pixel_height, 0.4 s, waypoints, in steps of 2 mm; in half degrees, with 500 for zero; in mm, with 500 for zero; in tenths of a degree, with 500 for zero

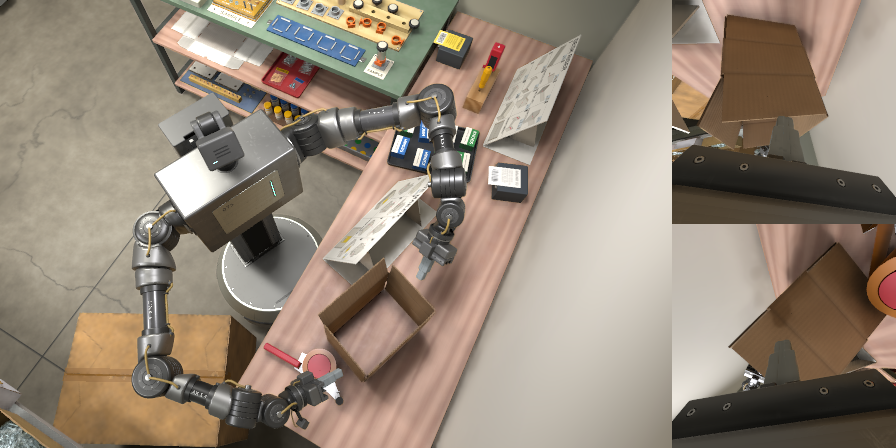R -24 1334 105, 79 41 46, -55 80 23, 0. L 216 1255 365, -30 73 -62, 64 -32 -70, 0. Base. Camera 2342, -2 92 38, 100 2 0

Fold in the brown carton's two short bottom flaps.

R336365513563531545500 L424284515477516534500 B500500500
